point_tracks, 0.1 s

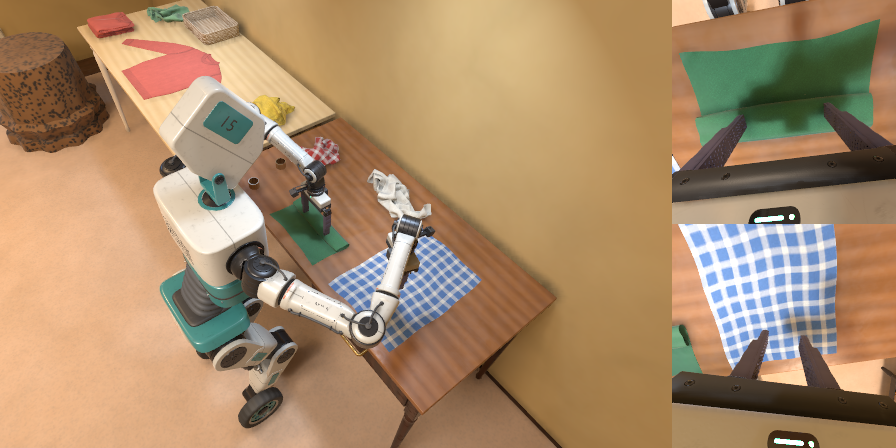R 190 173 1408, -4 64 77, 33 74 -59, 50. L -77 -14 1704, -3 64 77, -59 -63 50, 128. Base. Camera 2118, 3 -64 -77
0: (400.5, 255.5, 1.316)
1: (390.3, 268.6, 1.429)
2: (399.3, 286.4, 1.387)
10: (314.6, 198.2, 1.611)
11: (304.2, 207.6, 1.741)
12: (326.1, 231.7, 1.667)
base: (0.000, 0.000, 0.000)

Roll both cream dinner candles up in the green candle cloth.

0: (400.5, 255.5, 1.316)
1: (390.3, 268.6, 1.429)
2: (399.4, 286.4, 1.387)
10: (314.5, 198.7, 1.613)
11: (303.9, 208.0, 1.742)
12: (325.8, 232.1, 1.668)
